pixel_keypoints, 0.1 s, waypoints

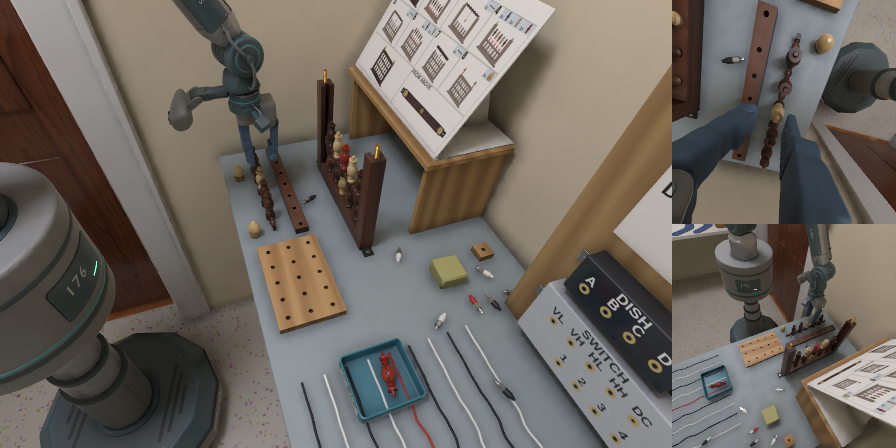R -193 -155 894, -4 68 74, -94 22 -25, 34. Camera 690, 4 -67 -74

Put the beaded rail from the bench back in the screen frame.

R408336508426400508404405507
